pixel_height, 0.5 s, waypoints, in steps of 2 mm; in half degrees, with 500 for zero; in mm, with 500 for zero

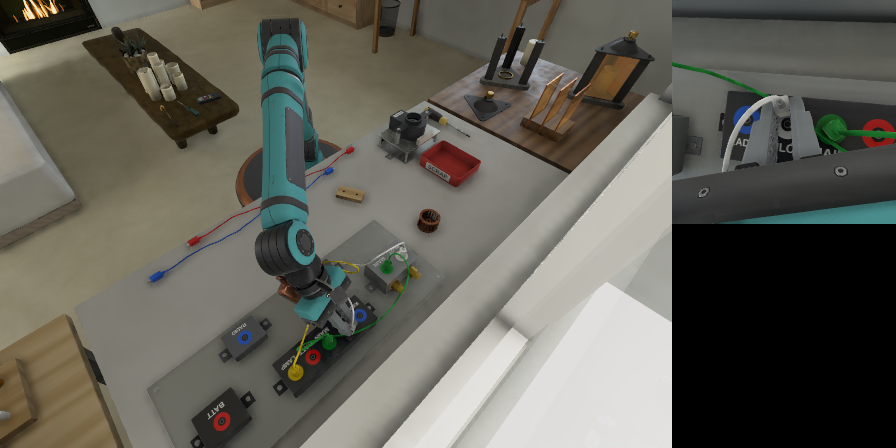R 15 662 263, 49 82 -29, -52 0 -86, 13. Camera 1533, -1 78 62, 100 1 0

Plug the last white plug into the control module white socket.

R341320437499500500487
